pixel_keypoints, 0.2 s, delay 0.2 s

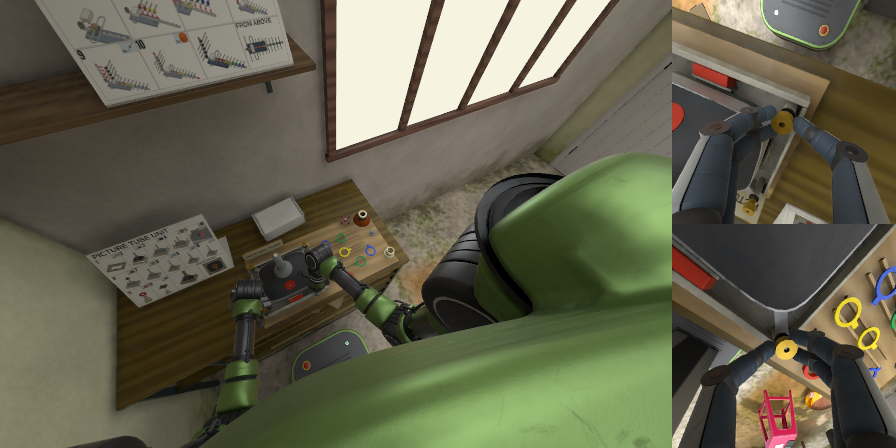R -60 248 950, 7 31 95, 25 -92 29, 15, tips 0 -17 145, 12 15 147, -12 15 146. L -285 341 891, 18 38 91, -74 66 -13, 16, tips 0 18 145, 12 -17 146, -12 -14 146. Base. Camera 1820, 0 -52 -85

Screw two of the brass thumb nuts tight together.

R476575511482587506486583495t500508497i500495498m500496499 L413613518427625508431626495t500490497i500506498m500505498 B500500500
